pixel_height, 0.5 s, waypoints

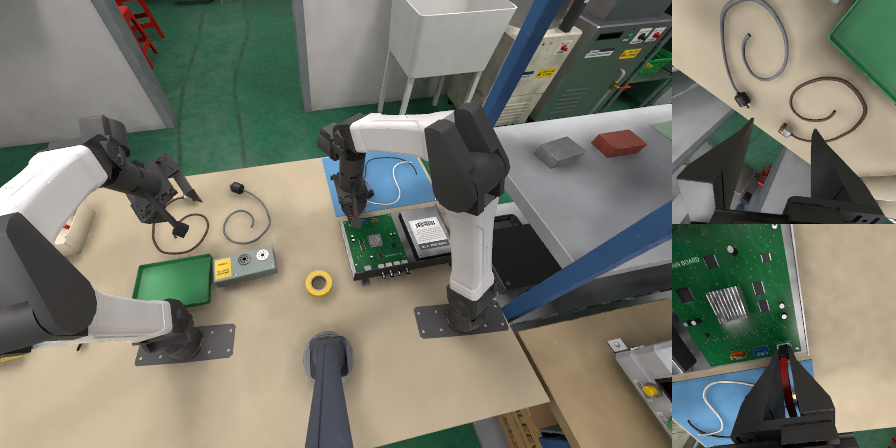R 43 600 424, -1 100 1, -98 -1 -20, 13. L -356 521 398, 6 88 47, -81 32 -50, 75. Camera 632, 0 83 56, 100 0 0

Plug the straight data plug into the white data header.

R353218048500498499527
